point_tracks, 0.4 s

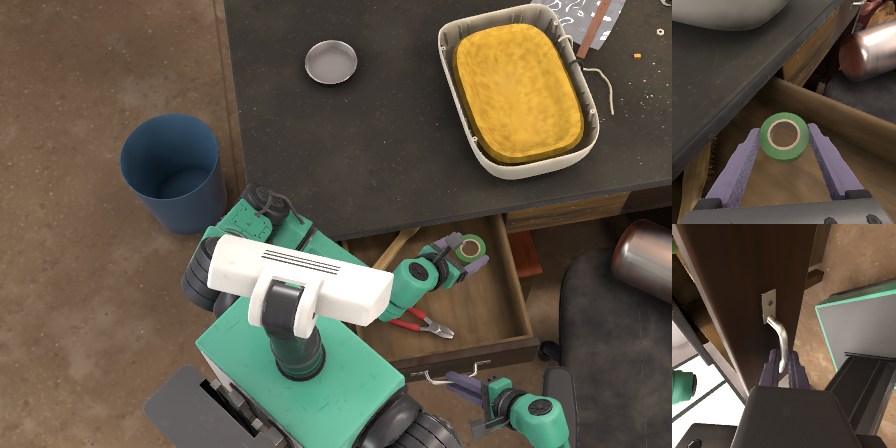R 219 295 1691, -56 -15 81, 14 95 28, 10. L 261 50 1772, 58 -24 78, 71 62 -34, 59. Camera 2354, -6 -42 -90
0: (497.9, 400.8, 1.593)
1: (451.6, 373.5, 1.687)
2: (453.3, 387.9, 1.695)
10: (438.1, 265.1, 1.679)
11: (483.7, 261.2, 1.759)
12: (453.4, 235.9, 1.786)

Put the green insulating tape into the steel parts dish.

0: (498.5, 401.7, 1.592)
1: (452.4, 377.4, 1.687)
2: (453.7, 387.1, 1.693)
10: (424.9, 238.2, 1.605)
11: (467.4, 228.7, 1.691)
12: (437.3, 209.1, 1.712)
